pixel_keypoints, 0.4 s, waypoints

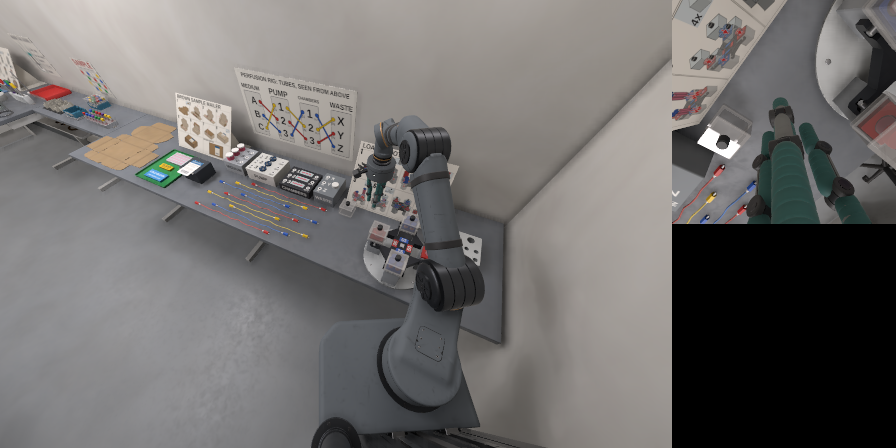R 158 -98 932, 0 62 79, 84 43 -34, 31. Base. Camera 1632, 0 -61 -79

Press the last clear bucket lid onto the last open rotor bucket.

R512427595506455586516461587
